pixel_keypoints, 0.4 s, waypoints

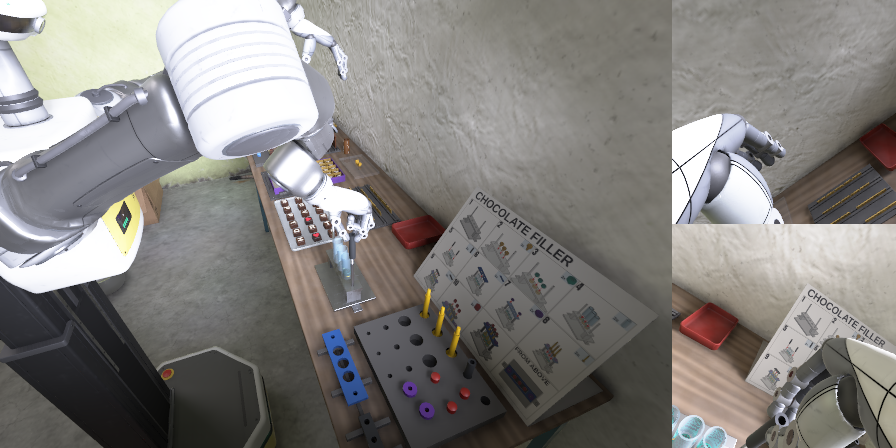R 36 25 749, 8 78 62, 97 -20 12, 6, tips 17 38 134, 26 61 136, 7 60 135, -11 46 60. L -38 -413 927, 4 80 60, -94 23 -25, 104, tips 9 10 133, 25 -112 135, 6 -113 135, -11 -113 131. Base. Camera 697, -4 -80 -60

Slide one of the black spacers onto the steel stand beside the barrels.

R511455508511521509519519508t498513496i499494497m499493497r500499501 L483207499465284499506276499 B500500500
